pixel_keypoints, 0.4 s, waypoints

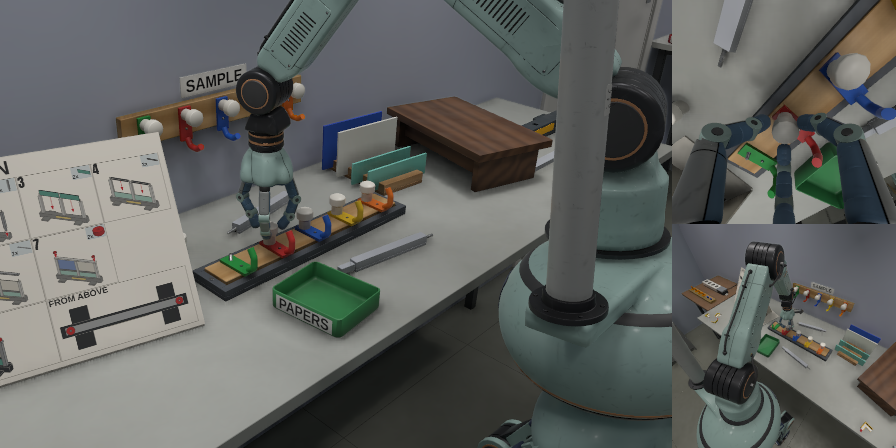R -122 1 1255, -2 89 46, 86 26 -45, 36, tips 0 -26 147, 22 13 147, -23 13 146. Base. Camera 662, 4 -88 -47

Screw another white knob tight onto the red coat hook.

R430408500422495499441506502t500509500i498499500m506497500 B500500500
